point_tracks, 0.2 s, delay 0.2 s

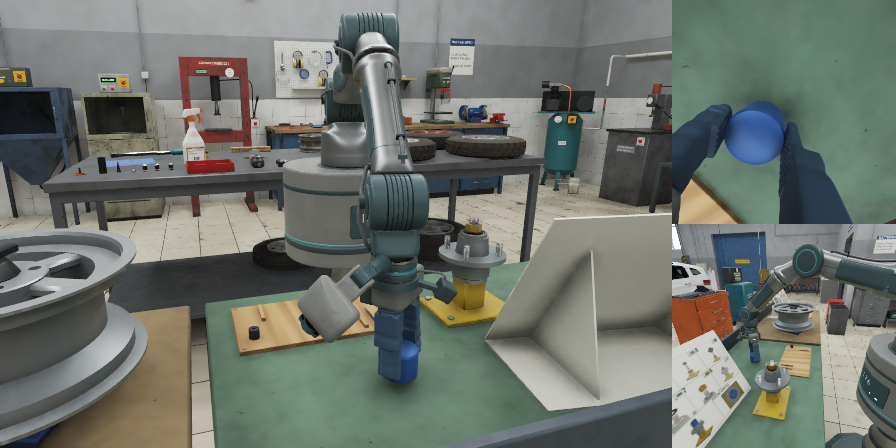R 80 210 661, 1 96 27, -53 23 -81, 58. Base. Camera 418, 0 -96 -27
0: (392.0, 291.0, 0.628)
1: (401.0, 354.2, 0.692)
2: (377.8, 380.4, 0.629)
base: (0.000, 0.000, 0.000)

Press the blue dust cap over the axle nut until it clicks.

0: (405.6, 226.8, 0.629)
1: (411.5, 296.8, 0.690)
2: (393.8, 315.0, 0.633)
